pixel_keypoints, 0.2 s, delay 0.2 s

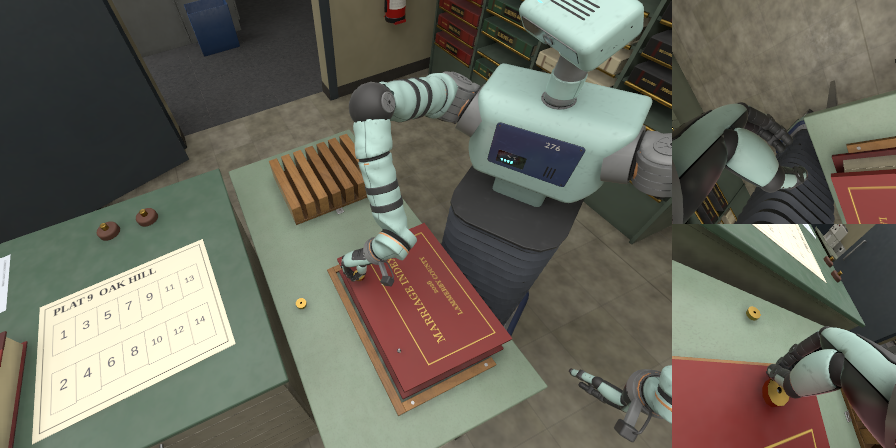R 51 137 940, 9 62 78, -95 -18 25, 0, tips 23 43 100, 18 45 104, 3 49 106. L 450 285 653, -43 -8 90, -69 -61 -38, 30, tips 12 -18 104, 17 -60 105, 3 -60 105. Base. Camera 1736, -9 -62 -78

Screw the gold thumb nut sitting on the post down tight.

R517532484525573484515569487t490486504i500506501m499504500 L826784500738721499749738500t500500500i500500500m500500500 B500500500
